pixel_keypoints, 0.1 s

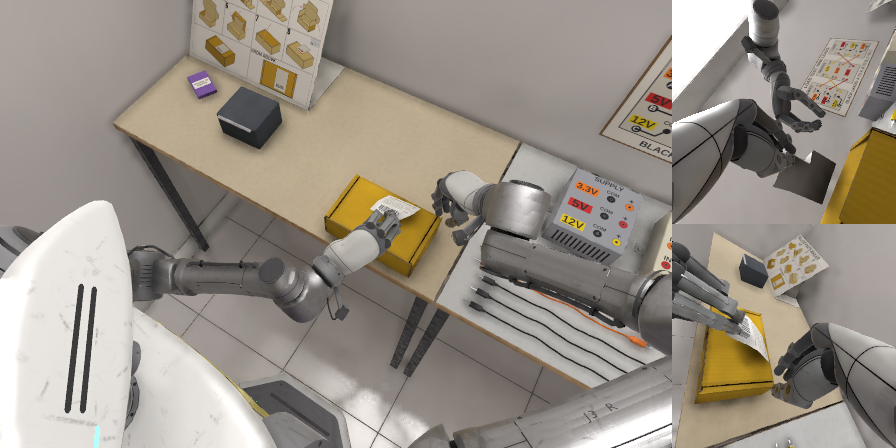R 219 -18 916, 1 44 90, -38 -83 41, 12, tips 16 37 134, 24 64 136, 6 65 135, -11 65 131. L 103 -8 914, 47 -57 68, -60 36 72, 0, tips 18 -46 134, 26 -57 134, 7 -53 134, -11 -47 60. Base. Camera 1751, -2 -48 -88

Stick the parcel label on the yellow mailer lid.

R622439500613497498604474501t500500500i500500500m500500500 L525548502548495502554490502t495486495i497508498m499504498r500500500 B500500500
